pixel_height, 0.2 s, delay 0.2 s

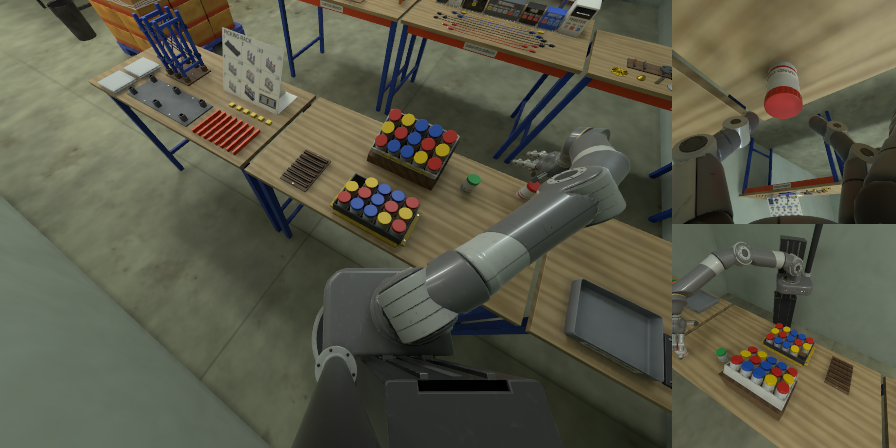R 847 745 573, 35 91 20, -40 -4 92, 62, tips 0 -44 176, 30 124 157, 0 42 178, -30 124 157. Base. Camera 859, 0 89 45, 100 0 0

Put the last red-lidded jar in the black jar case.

R536184090500500499492t500505500i500500501m500495500r500500500 B500500500
